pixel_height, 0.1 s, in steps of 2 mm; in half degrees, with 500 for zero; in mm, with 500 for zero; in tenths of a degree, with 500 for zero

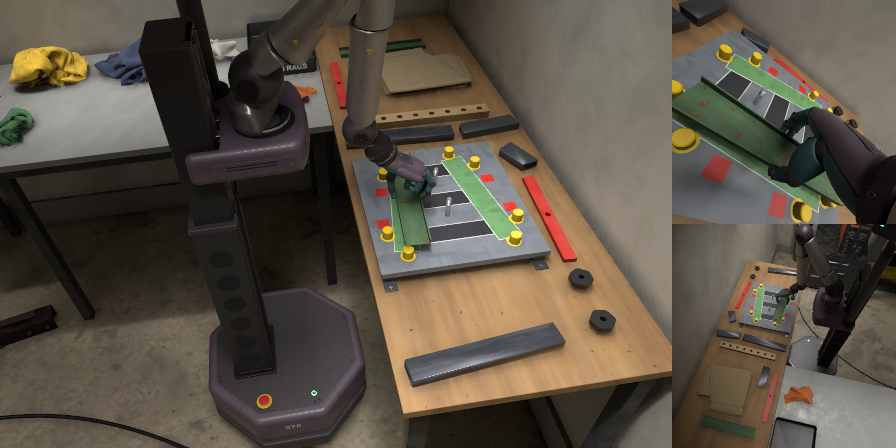R 126 874 999, 0 100 1, 100 0 6, 53, tips 15 13 125, 24 81 126, 6 81 125, -10 43 56, -22 42 51. Base. Camera 1804, -4 70 72, 100 6 0

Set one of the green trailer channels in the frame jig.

R403189464499509500485t503535491i499480497m499482495r500499500l500500500 B500500500
